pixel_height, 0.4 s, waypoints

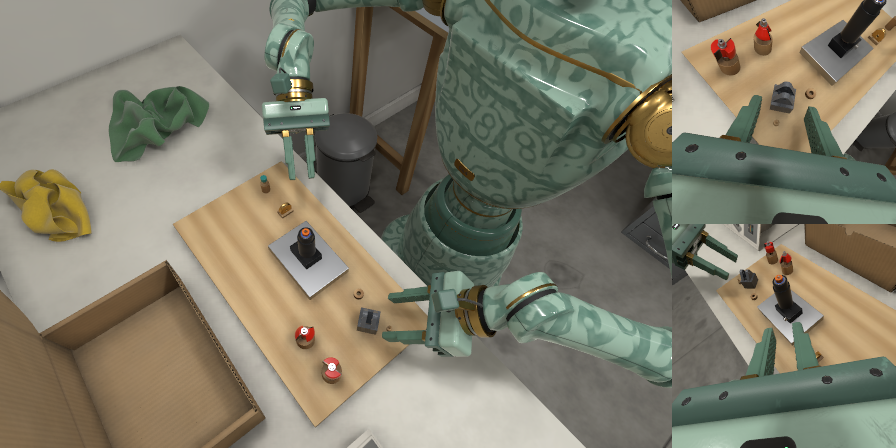R -49 561 447, 10 57 -82, -99 0 -13, 22. L 106 624 208, -73 67 16, 21 0 98, 54. Base. Camera 697, 2 85 52, 100 -2 0

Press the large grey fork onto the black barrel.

R300172135500501500500 L369318039
